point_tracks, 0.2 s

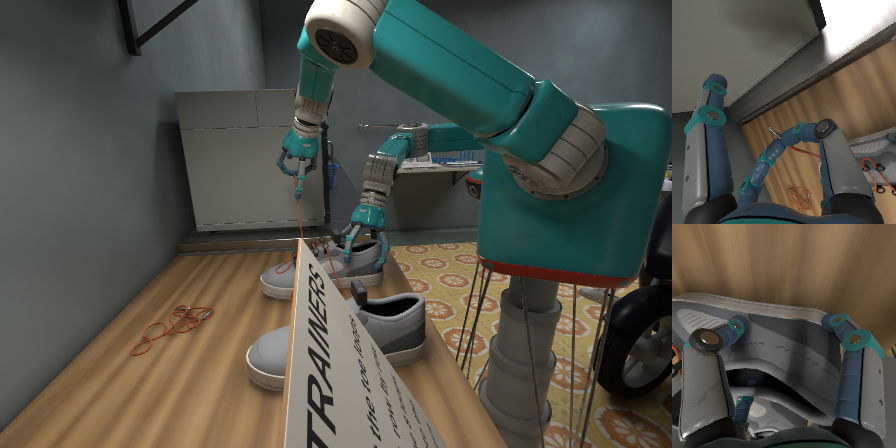R 55 82 759, -23 97 -1, 81 19 -55, 91, tips 0 -57 123, 59 0 123, 0 48 123, -54 0 123. L -106 -124 823, -29 68 68, 93 4 36, 0, tips 0 6 112, 79 0 121, 0 -7 112, -76 0 121. Base. Camera 364, -3 -95 -30
0: (370.4, 208.0, 0.760)
1: (339.0, 252.5, 0.789)
2: (379.8, 264.3, 0.728)
3: (0.000, -0.057, 0.123)
4: (0.059, 0.000, 0.123)
5: (0.000, 0.048, 0.123)
6: (-0.054, 0.000, 0.123)
10: (303.4, 132.6, 0.742)
11: (296.7, 174.2, 0.826)
12: (289.0, 173.4, 0.819)
13: (0.000, 0.006, 0.112)
14: (0.079, 0.000, 0.121)
15: (0.000, -0.007, 0.112)
16: (-0.076, 0.000, 0.121)
base: (0.000, 0.000, 0.000)

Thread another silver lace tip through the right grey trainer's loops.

0: (370.1, 208.3, 0.761)
1: (341.6, 253.8, 0.786)
2: (376.9, 263.6, 0.732)
3: (0.000, -0.021, 0.118)
4: (0.016, -0.013, 0.117)
5: (-0.007, 0.015, 0.114)
6: (-0.006, -0.012, 0.110)
10: (306.8, 114.5, 0.739)
11: (294.5, 153.6, 0.829)
12: (286.9, 152.3, 0.820)
13: (0.000, -0.003, 0.104)
14: (0.076, 0.000, 0.121)
15: (0.000, 0.007, 0.101)
16: (-0.076, 0.000, 0.122)
